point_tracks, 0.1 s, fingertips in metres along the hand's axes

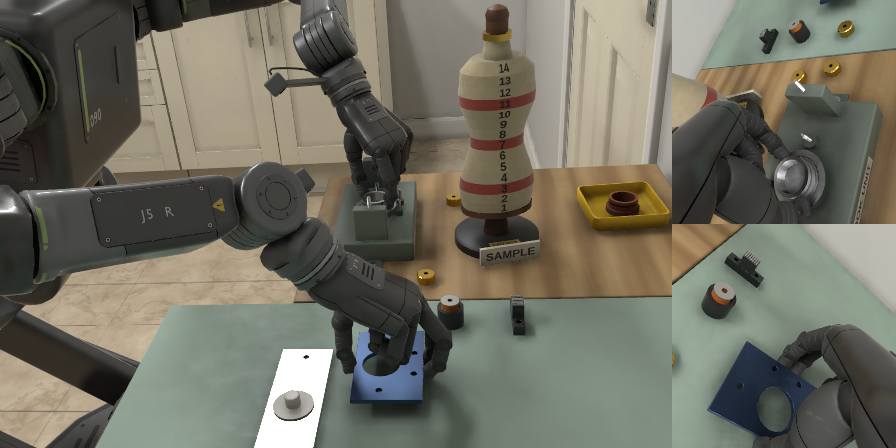R 56 142 755, 11 87 48, 99 -4 -16, 65, tips 15 5 124, 24 86 125, 6 86 125, -10 43 56, -22 42 51. L 57 -41 1027, 10 87 48, -61 -33 72, 25, tips 15 -19 124, 15 -72 126, 7 -45 63, -10 -42 56, -22 -42 51. Base. Camera 518, -10 -87 -48
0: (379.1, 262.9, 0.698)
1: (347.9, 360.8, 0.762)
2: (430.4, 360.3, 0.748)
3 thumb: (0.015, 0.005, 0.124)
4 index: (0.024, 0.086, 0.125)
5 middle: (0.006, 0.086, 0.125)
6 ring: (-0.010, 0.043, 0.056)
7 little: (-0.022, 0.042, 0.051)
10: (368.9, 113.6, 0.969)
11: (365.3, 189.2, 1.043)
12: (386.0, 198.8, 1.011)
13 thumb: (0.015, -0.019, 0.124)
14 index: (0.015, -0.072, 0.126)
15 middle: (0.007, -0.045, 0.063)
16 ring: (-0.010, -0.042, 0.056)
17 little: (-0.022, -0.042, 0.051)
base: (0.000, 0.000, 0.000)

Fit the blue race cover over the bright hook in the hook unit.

0: (378.7, 262.0, 0.697)
1: (354.8, 360.1, 0.761)
2: (422.6, 359.6, 0.749)
3 thumb: (0.017, 0.031, 0.122)
4 index: (0.023, 0.074, 0.124)
5 middle: (0.006, 0.074, 0.123)
7 little: (-0.021, 0.041, 0.051)
10: (368.7, 113.4, 0.969)
11: (363.0, 188.0, 1.047)
12: (388.3, 199.7, 1.008)
13 thumb: (0.015, -0.013, 0.124)
14 index: (0.015, -0.080, 0.126)
15 middle: (0.007, -0.044, 0.069)
16 ring: (-0.010, -0.041, 0.060)
17 little: (-0.021, -0.039, 0.054)
base: (0.000, 0.000, 0.001)
